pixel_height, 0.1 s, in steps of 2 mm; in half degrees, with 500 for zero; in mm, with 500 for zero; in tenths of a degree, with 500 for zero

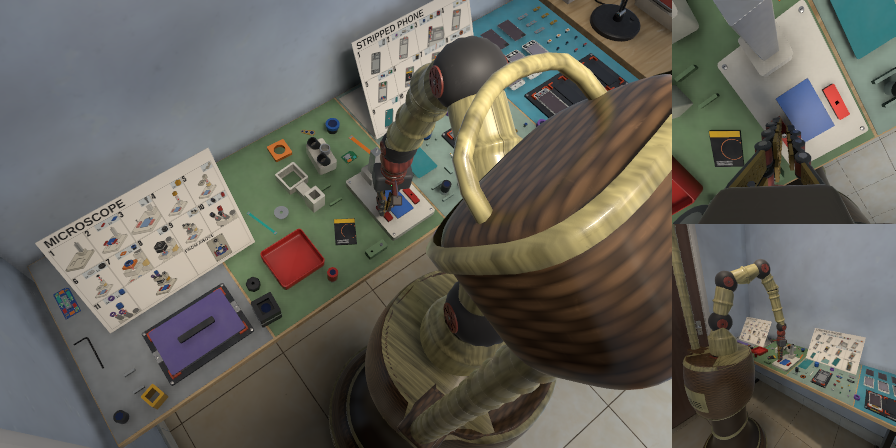R 169 1242 699, 0 100 0, 99 0 10, 6. Base. Camera 2092, 3 89 46, 100 -3 0

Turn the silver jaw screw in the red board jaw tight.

R386206425500562500494 B500500500
